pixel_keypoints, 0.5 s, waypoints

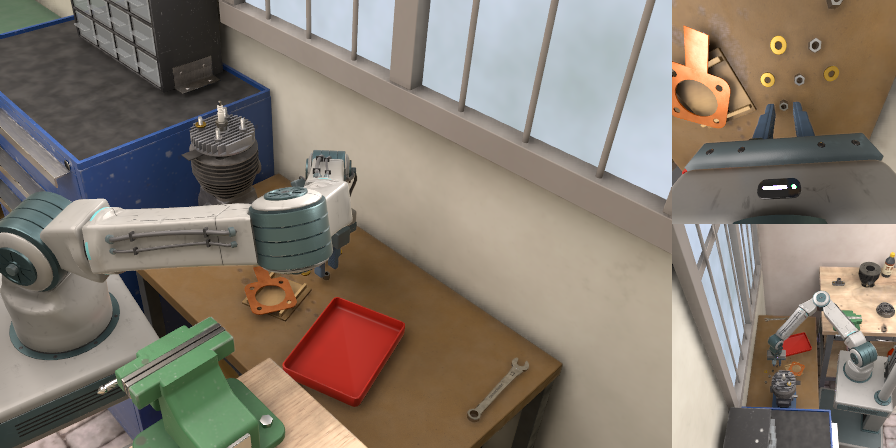R -18 82 1378, -3 78 62, 72 -42 56, 26. Base. Camera 943, 2 -79 -61

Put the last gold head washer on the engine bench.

R492357408481452412499437414
